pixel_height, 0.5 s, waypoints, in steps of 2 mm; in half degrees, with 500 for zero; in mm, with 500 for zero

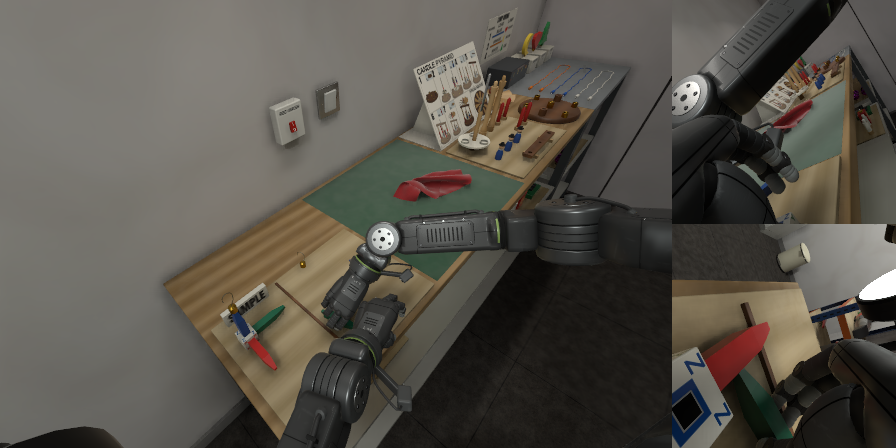R -39 588 356, -39 91 12, -45 -7 -89, 17, tips 12 25 105, 20 56 106, 5 52 106, -8 34 56, -18 33 50. L 68 518 295, 32 87 37, -31 47 -83, 31, tips 13 -18 105, 20 -61 106, 5 -61 105, -9 -34 55, -18 -33 50. Camera 1460, -5 67 74, 100 7 0

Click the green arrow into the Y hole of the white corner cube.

R346294460501501499483t501503499i501491499m500498499r499500500l500500500 L390322471500500500501t500500500r500500500l500500500
